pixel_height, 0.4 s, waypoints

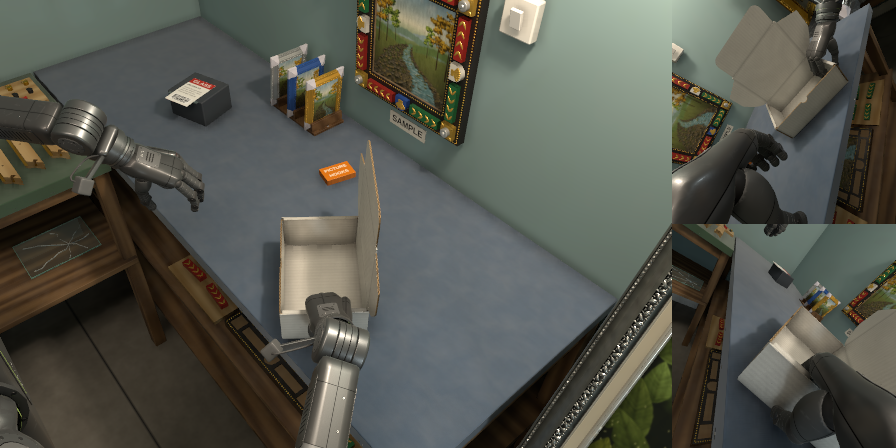R -33 907 642, -3 97 22, -17 -23 96, 5, tips 18 39 123, 21 59 126, 4 59 125, -12 58 121, -27 58 109. L -307 760 827, 3 98 20, -100 3 0, 65, tips 15 -7 124, 21 -87 125, 4 -87 126, -13 -87 122, -28 -89 109. Base. Camera 928, 0 70 71, 100 0 0

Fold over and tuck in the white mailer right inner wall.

R318331021500500500495t500510497i500492498m500499499r500499500l500499500 L172203168500500500531t500518499i503484500m502482500r502546459l507549474 B500500500
